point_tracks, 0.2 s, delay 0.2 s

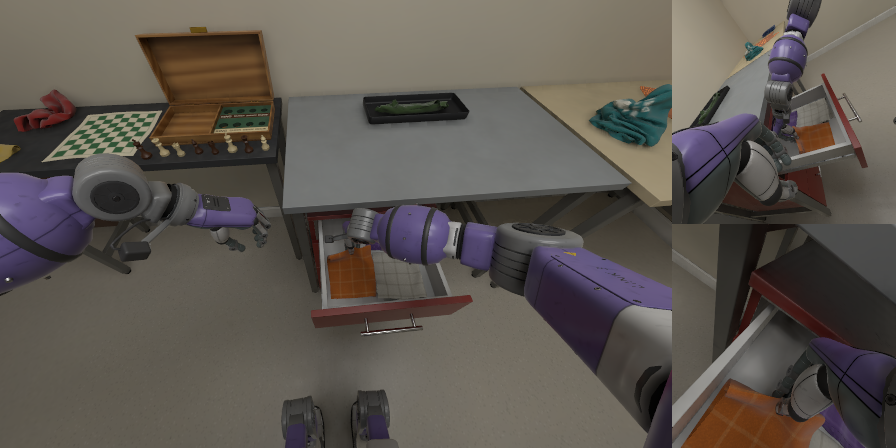R 43 78 717, 1 73 68, -8 -68 73, 0, tips 10 36 125, 22 48 125, 5 53 126, -13 48 122. L -176 40 457, 0 58 82, -91 34 -24, 21, tips 15 -29 124, 21 -65 125, 4 -64 125, -13 -65 122. Base. Head -5 55. Camera 1260, 0 -57 -82
0: (349.5, 219.7, 0.636)
1: (348.8, 249.9, 0.710)
2: (348.0, 245.2, 0.725)
3: (0.010, 0.036, 0.125)
4: (0.022, 0.048, 0.125)
5: (0.005, 0.053, 0.126)
6: (-0.013, 0.048, 0.122)
10: (225.0, 205.1, 0.359)
11: (238.7, 246.5, 0.452)
12: (258.6, 239.2, 0.462)
13: (0.015, -0.029, 0.124)
14: (0.021, -0.065, 0.125)
15: (0.004, -0.064, 0.125)
16: (-0.013, -0.065, 0.122)
base: (0.000, 0.000, 0.000)
head: (-0.086, 0.958)

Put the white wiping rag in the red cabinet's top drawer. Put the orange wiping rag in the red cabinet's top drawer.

0: (349.1, 221.4, 0.641)
1: (348.3, 249.7, 0.721)
2: (347.6, 244.8, 0.735)
3: (0.019, 0.069, 0.109)
4: (0.019, 0.031, 0.117)
5: (0.005, 0.043, 0.121)
6: (-0.013, 0.048, 0.121)
10: (225.0, 205.2, 0.359)
11: (238.6, 246.5, 0.452)
12: (258.7, 239.2, 0.462)
